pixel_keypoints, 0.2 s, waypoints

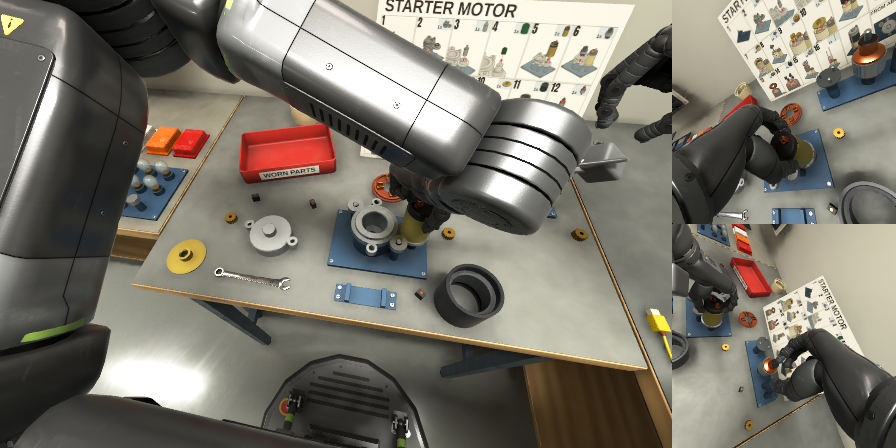R 344 -120 311, 2 54 84, -64 -64 43, 23, tips 15 27 125, 23 66 126, 6 66 126, -10 40 66, -22 39 59. L 131 -21 405, 4 54 84, 10 84 -54, 39, tips 16 -18 124, 25 -72 125, 7 -72 123, -10 -43 56, -22 -42 51. Base. Camera 1267, -3 -55 -84

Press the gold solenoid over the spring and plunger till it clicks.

R893152502814360498769332504t500499500i500501500m500501500r500500500l500500500 L608390518588499519579463502t506447474i496526491m499525491r500501500l501500500 B500500500
